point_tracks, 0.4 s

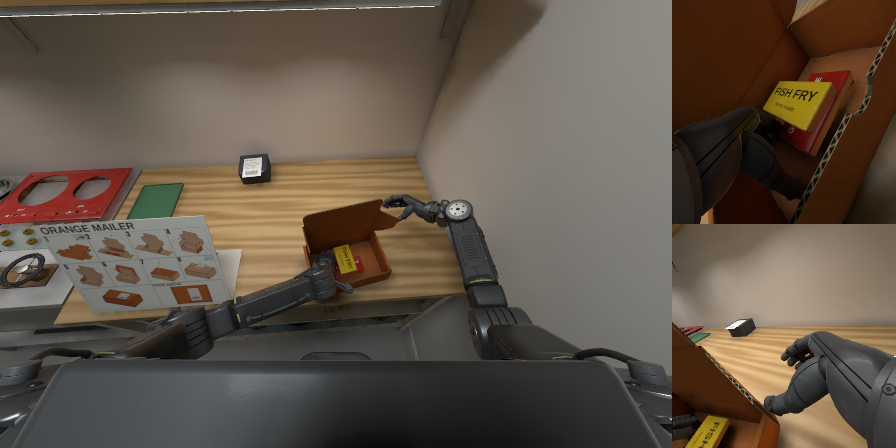R 168 -36 719, -81 41 42, -16 -84 51, 53, tips 12 9 104, 17 75 105, 3 74 105, -10 75 102, -23 79 90. L -25 159 756, -6 53 84, -13 83 -54, 74, tips 11 5 104, 18 -82 105, 3 -82 105, -10 -82 102, -23 -82 89. Base. Head 0 56. Camera 1589, 0 -56 -83
0: (423.9, 194.6, 0.668)
1: (390.7, 221.5, 0.700)
2: (384.2, 202.8, 0.737)
3: (0.012, 0.009, 0.104)
4: (0.017, 0.075, 0.105)
5: (0.003, 0.074, 0.105)
6: (-0.010, 0.075, 0.102)
7: (-0.023, 0.079, 0.090)
10: (328.9, 255.5, 0.655)
11: (325.4, 283.8, 0.731)
12: (329.6, 257.4, 0.781)
13: (0.011, 0.005, 0.104)
14: (0.018, -0.082, 0.105)
15: (0.003, -0.082, 0.105)
16: (-0.010, -0.082, 0.102)
17: (-0.023, -0.082, 0.089)
base: (0.000, 0.000, 0.000)
head: (0.002, 0.977)

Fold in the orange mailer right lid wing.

0: (415.4, 205.3, 0.650)
1: (381.1, 230.5, 0.685)
2: (376.0, 214.3, 0.715)
3: (0.012, 0.015, 0.104)
4: (0.017, 0.067, 0.105)
5: (0.003, 0.066, 0.105)
6: (-0.010, 0.067, 0.102)
7: (-0.023, 0.070, 0.092)
10: (328.2, 257.7, 0.659)
11: (325.1, 282.7, 0.741)
12: (328.7, 260.5, 0.782)
13: (0.016, 0.000, 0.105)
14: (0.018, -0.083, 0.105)
15: (0.003, -0.083, 0.105)
17: (-0.023, -0.083, 0.089)
